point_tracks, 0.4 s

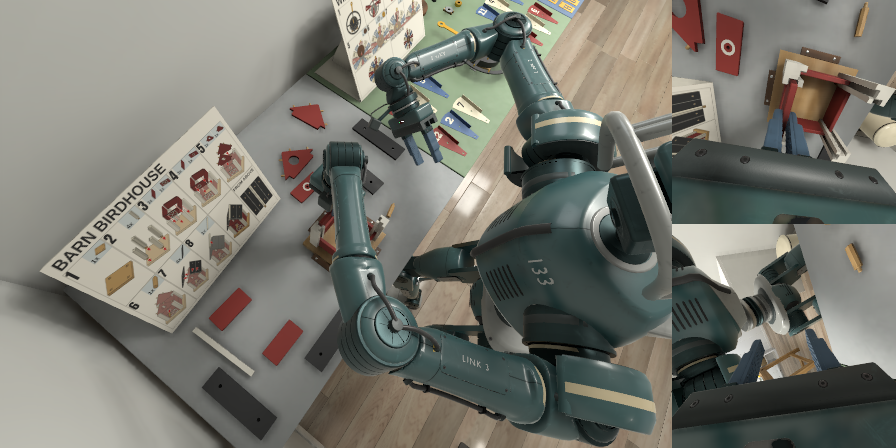R 221 -159 779, 47 84 27, -40 -8 91, 59. L -8 -35 758, -10 37 92, 79 59 -15, 7. Base. Camera 819, 10 -37 -92
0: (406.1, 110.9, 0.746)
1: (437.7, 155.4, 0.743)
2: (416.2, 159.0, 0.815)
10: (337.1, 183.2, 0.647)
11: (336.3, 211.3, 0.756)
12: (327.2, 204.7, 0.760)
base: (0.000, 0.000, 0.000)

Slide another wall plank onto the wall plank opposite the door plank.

0: (406.1, 110.9, 0.746)
1: (437.7, 155.4, 0.743)
2: (416.3, 159.0, 0.815)
10: (335.8, 189.5, 0.672)
11: (334.0, 215.0, 0.781)
12: (327.5, 210.2, 0.784)
